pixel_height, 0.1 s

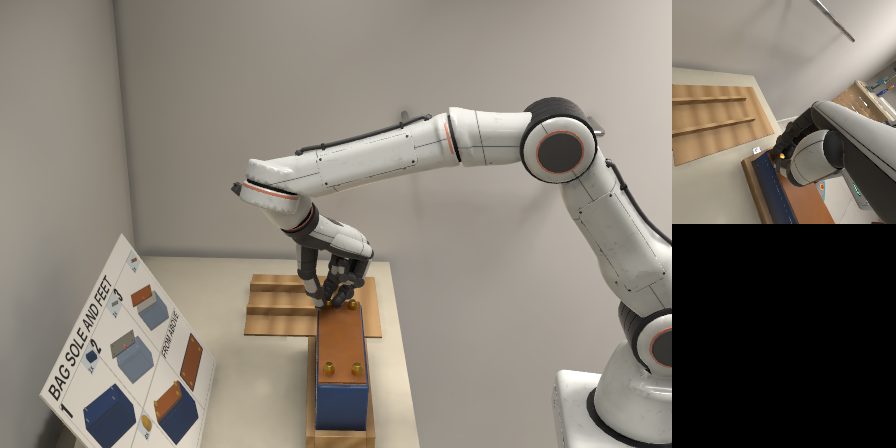R 10 721 1157, -1 100 1, 78 0 63, 4, tips 20 54 175, 34 77 178, 8 81 177, -14 60 80, -31 59 73. Base. Camera 862, 2 45 89, 100 -4 0

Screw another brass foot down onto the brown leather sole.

R326297140500487500501t500499500i500501500m500501500r500499500l501500500 B500500500
